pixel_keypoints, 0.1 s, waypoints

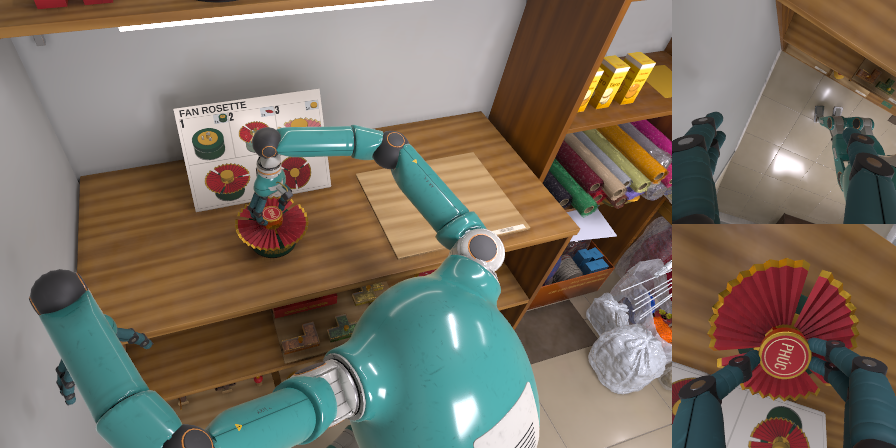R -173 -31 1327, -6 68 73, -70 50 -51, 50, tips 0 -33 145, 12 33 146, -12 33 146. L -410 257 889, -5 67 75, 74 -48 47, 126, tips 0 75 145, 12 -74 147, -12 -74 147. Base. Camera 1089, 5 -67 -74

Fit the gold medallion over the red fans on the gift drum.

R433434502445478496426488508t500522494i500483496m500482496 L251662500 B500500500
